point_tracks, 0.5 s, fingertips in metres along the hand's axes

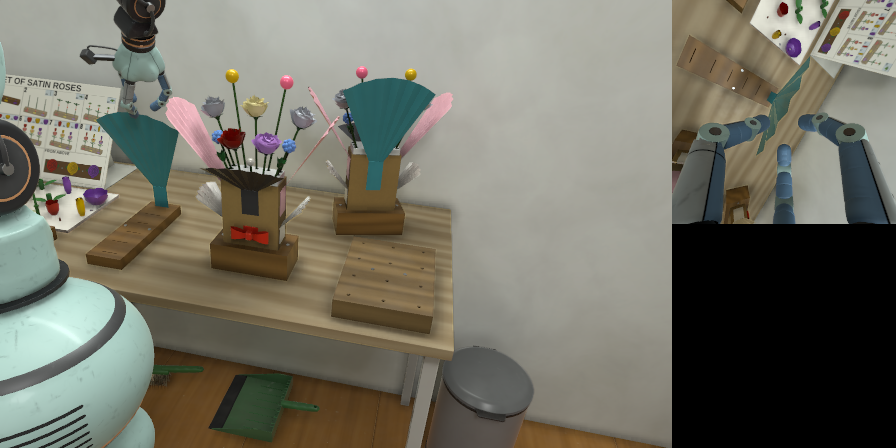R -417 -254 1051, -28 59 76, 21 -73 65, 38, tips 0 -27 146, 23 14 146, -23 14 146. Base. Camera 570, 7 -88 -47
0: (138.1, 56.0, 0.960)
1: (133.0, 111.7, 1.032)
2: (145.5, 96.1, 1.069)
3 thumb: (0.000, -0.027, 0.146)
4 index: (0.023, 0.014, 0.146)
5 middle: (-0.023, 0.014, 0.146)
base: (0.000, 0.000, 0.000)

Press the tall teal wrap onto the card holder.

0: (138.5, 74.3, 0.993)
1: (133.6, 127.0, 1.065)
2: (145.7, 111.4, 1.102)
